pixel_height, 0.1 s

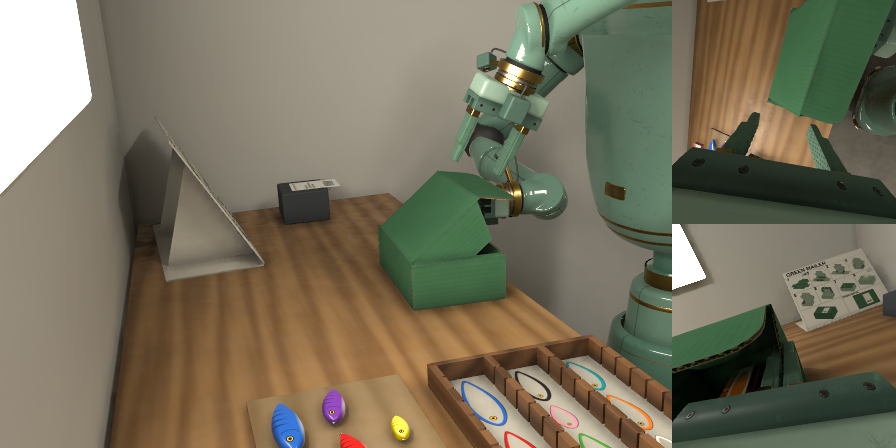R 165 355 1294, -99 -3 -10, -11 8 99, 2. L 204 231 1079, -42 90 10, 89 39 21, 66. Base. Camera 466, -2 28 96, 100 7 0

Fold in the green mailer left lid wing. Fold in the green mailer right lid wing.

R436202111500500500498 L476154231495504496500 B500500500
